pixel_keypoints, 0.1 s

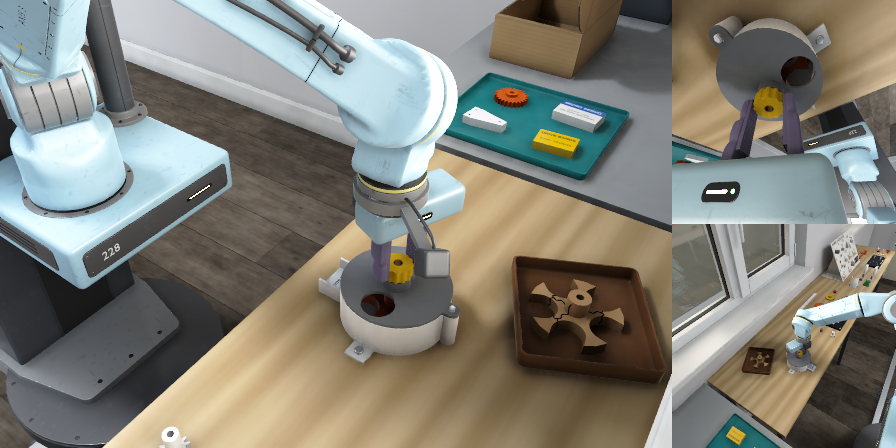R 51 44 640, 0 78 63, -85 33 -40, 30. Camera 518, 0 -77 -64

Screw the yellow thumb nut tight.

R554417501565553495529569507
